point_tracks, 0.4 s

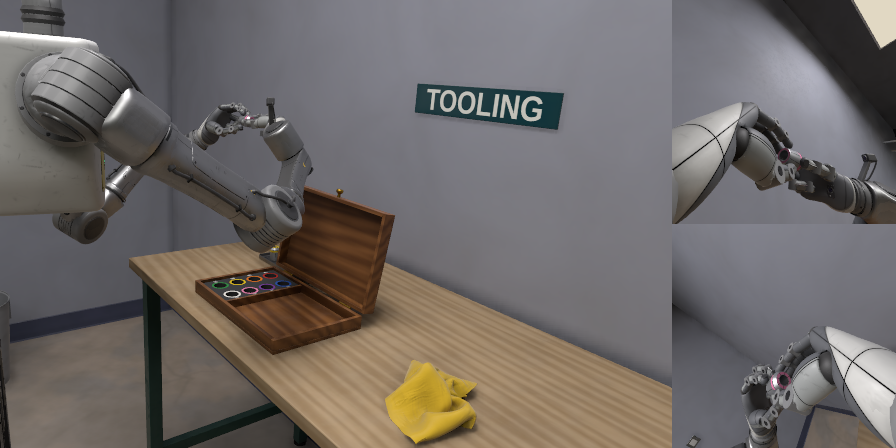R -233 -281 1476, -82 -20 54, 57 -22 79, 24, tips 15 29 134, 25 69 136, 7 70 135, -12 47 60. L -263 -285 1493, 84 16 -53, -32 92 -24, 23, tips 16 -32 133, 26 -70 135, 6 -71 135, -11 -46 60. Base. Camera 534, 7 -96 -26
0: (283.8, 124.7, 1.412)
1: (244.4, 120.9, 1.458)
2: (255.6, 119.8, 1.493)
3: (0.015, 0.029, 0.134)
4: (0.025, 0.069, 0.136)
5: (0.007, 0.070, 0.135)
6: (-0.012, 0.047, 0.060)
10: (209.2, 117.7, 1.556)
11: (237.3, 126.8, 1.488)
12: (242.9, 113.4, 1.498)
13: (0.016, -0.032, 0.133)
14: (0.026, -0.070, 0.135)
15: (0.006, -0.071, 0.135)
16: (-0.011, -0.046, 0.060)
base: (0.000, 0.000, 0.000)

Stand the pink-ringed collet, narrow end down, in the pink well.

0: (283.7, 124.6, 1.412)
1: (246.3, 120.6, 1.464)
2: (253.6, 119.9, 1.487)
3: (0.016, 0.052, 0.127)
4: (0.024, 0.058, 0.132)
5: (0.006, 0.059, 0.131)
10: (209.2, 117.6, 1.556)
11: (235.4, 131.2, 1.484)
12: (244.6, 109.0, 1.501)
13: (0.013, -0.017, 0.133)
14: (0.026, -0.085, 0.135)
15: (0.006, -0.085, 0.135)
16: (-0.011, -0.043, 0.068)
